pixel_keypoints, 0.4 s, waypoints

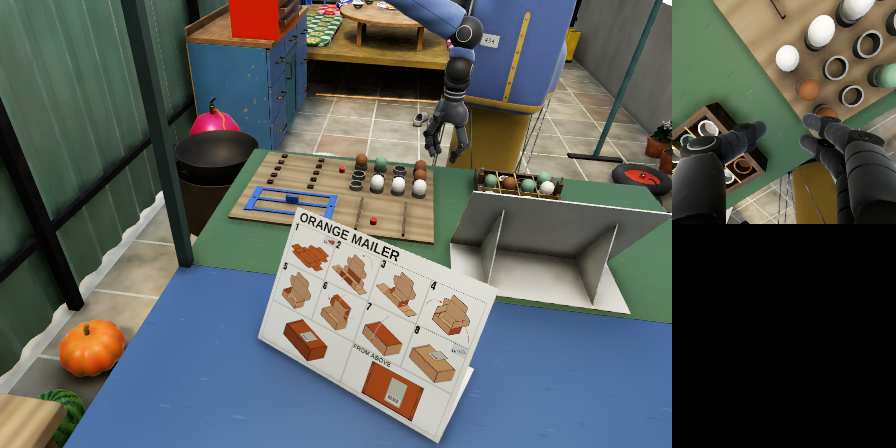R 344 -226 1451, -2 82 58, -65 -45 61, 45, tips 0 -34 177, 15 33 178, -15 33 178. Base. Camera 1604, 3 -81 -59

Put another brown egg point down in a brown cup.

R593347508595406506578393510t500499500i500500500m500501500 B500500500
